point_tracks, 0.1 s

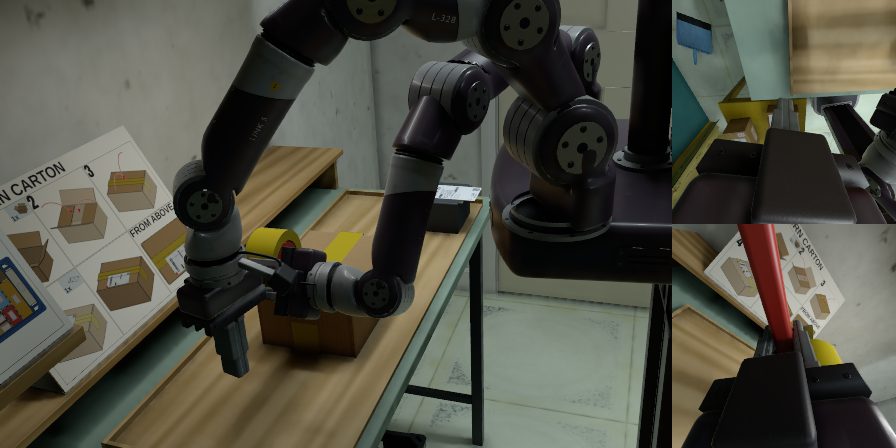R -137 76 1074, -91 -6 42, 11 -99 10, 26. L -123 170 904, 10 90 42, 59 -39 71, 0. Base. Camera 740, -9 -91 -41
0: (314.6, 283.8, 1.024)
1: (238.2, 291.6, 1.072)
2: (242.3, 259.7, 1.077)
10: (217.9, 276.4, 0.854)
11: (239.8, 358.4, 0.911)
12: (228.6, 367.0, 0.897)
base: (0.000, 0.000, 0.000)

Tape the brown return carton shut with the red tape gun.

0: (315.9, 297.7, 1.029)
1: (240.7, 301.2, 1.078)
2: (242.9, 276.2, 1.079)
10: (218.0, 276.5, 0.854)
11: (239.8, 358.5, 0.911)
12: (228.5, 367.2, 0.897)
